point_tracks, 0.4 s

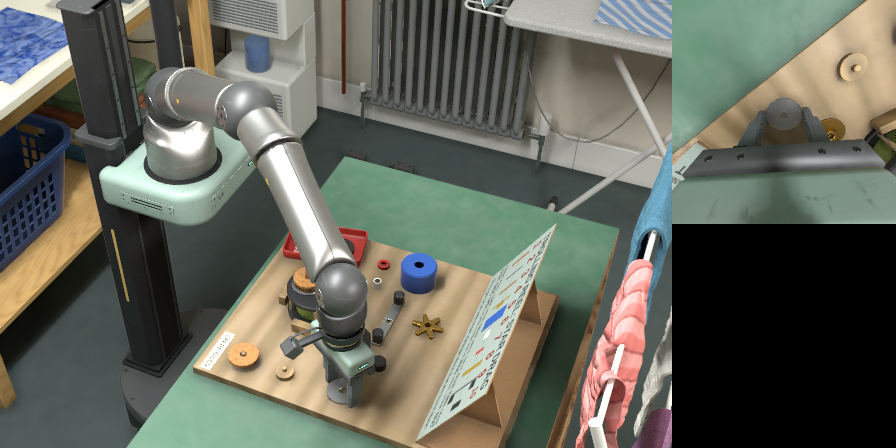R 11 264 1472, 1 76 66, -56 -54 63, 51. Camera 1190, -1 -76 -65
0: (341.0, 336.1, 1.393)
1: (354.2, 400.6, 1.450)
2: (329.2, 371.9, 1.495)

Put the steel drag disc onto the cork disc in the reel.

0: (335.6, 294.3, 1.371)
1: (348.4, 360.7, 1.429)
2: (324.7, 334.5, 1.471)
